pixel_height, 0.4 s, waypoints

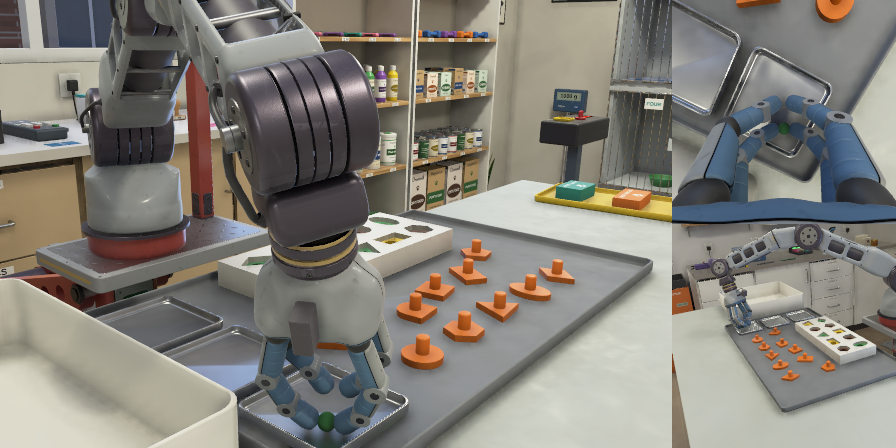R -1 286 490, 8 94 33, 97 0 -22, 4, tips 18 -10 147, 18 10 147, -18 13 147, -18 -14 147. Base. Camera 318, 0 27 96, 100 -1 0

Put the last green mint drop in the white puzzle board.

R331381044500500500496t500502499i500497499m500495498r500505498 B500500500
